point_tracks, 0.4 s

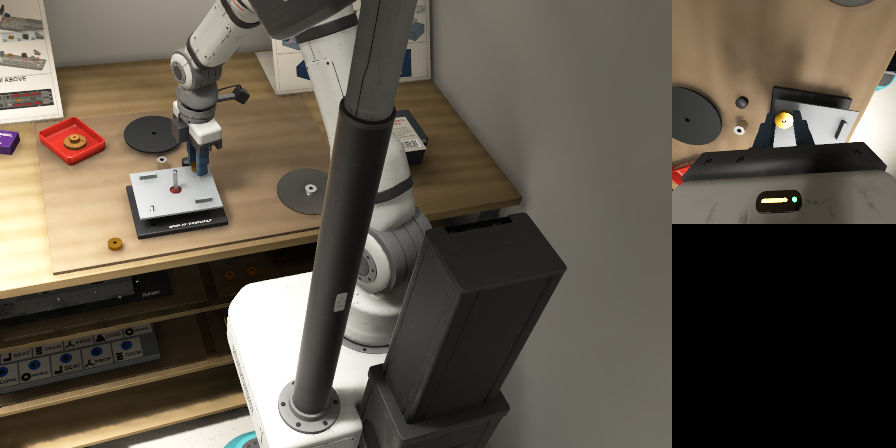R -270 -117 1359, -13 70 70, 56 64 -53, 25. Base. Camera 981, 13 -70 -70
0: (196.1, 113.4, 1.274)
1: (191.6, 156.5, 1.371)
2: (202.1, 170.0, 1.347)
base: (0.000, 0.000, 0.000)

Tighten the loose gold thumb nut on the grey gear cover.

0: (196.2, 113.3, 1.273)
1: (199.0, 160.1, 1.365)
2: (194.9, 166.4, 1.350)
